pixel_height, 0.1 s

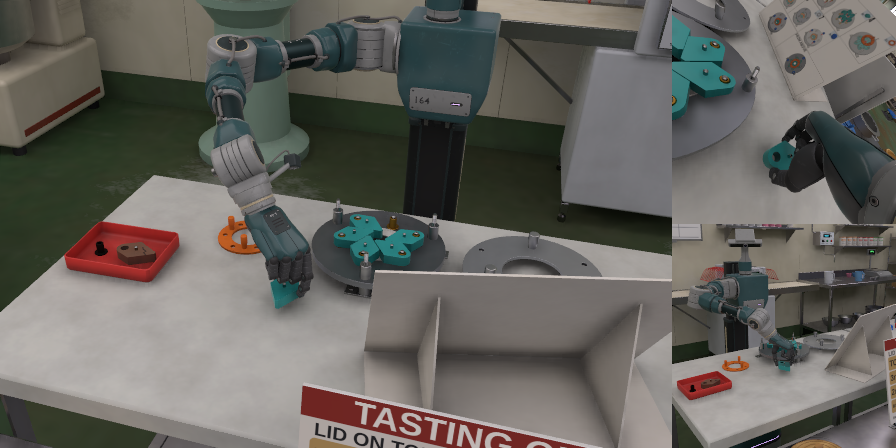R -66 677 908, -1 100 0, 70 1 -71, 26, tips 15 18 124, 15 75 125, 6 44 65, -10 41 58, -22 41 53. Base. Camera 718, 1 52 85, 100 -2 0

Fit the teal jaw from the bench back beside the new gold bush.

R290279044500500500485t501520496i502481496m500500498r500500500l500501498 B500500500
